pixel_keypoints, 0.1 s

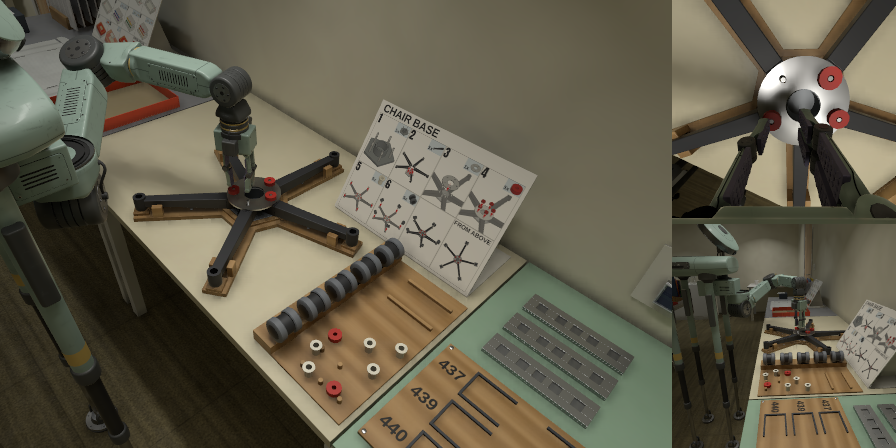R -236 -108 1210, -5 75 66, 98 17 -11, 37. Base. Camera 828, 6 -75 -66

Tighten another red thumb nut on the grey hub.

R397369501389433493412431508
